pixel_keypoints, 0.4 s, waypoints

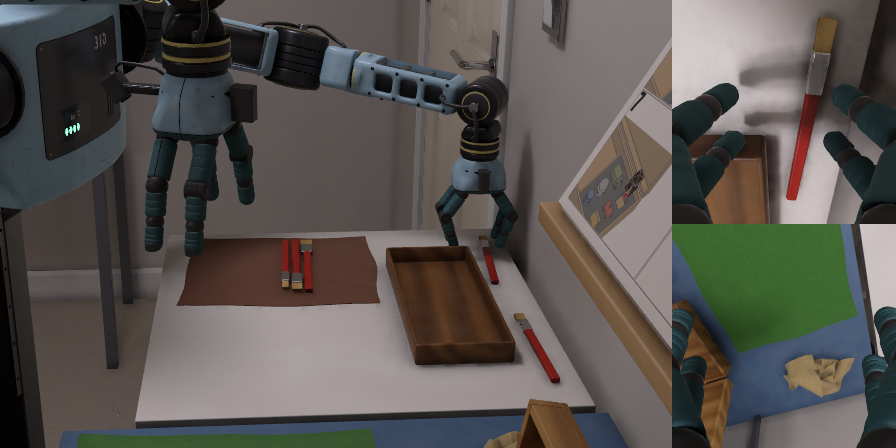R -122 -10 978, -1 93 37, 27 -35 89, 112, tips 19 -66 131, 19 66 131, -19 66 131, -19 -66 131. L 220 19 1695, -1 93 37, 100 -2 8, 59, tips 19 38 131, 19 -37 131, -19 -37 131, -19 37 131. Base. Camera 678, 1 -93 -37

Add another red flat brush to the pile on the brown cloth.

R362291500 L641426505662531505610533505t500501500i500497500m500497500r500503500 B500500500
